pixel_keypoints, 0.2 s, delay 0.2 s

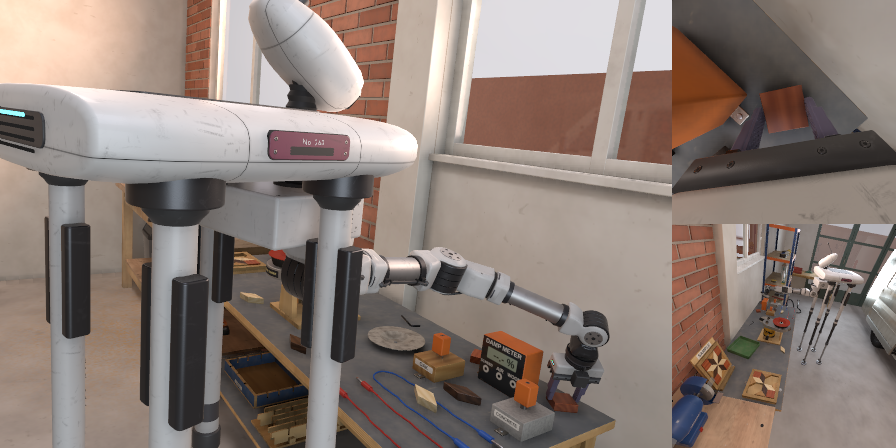R 571 430 1285, -7 85 52, 100 9 -3, 56. Base. Camera 646, 9 -98 -19

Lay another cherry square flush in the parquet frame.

R744663490715715491742718491 B500500500
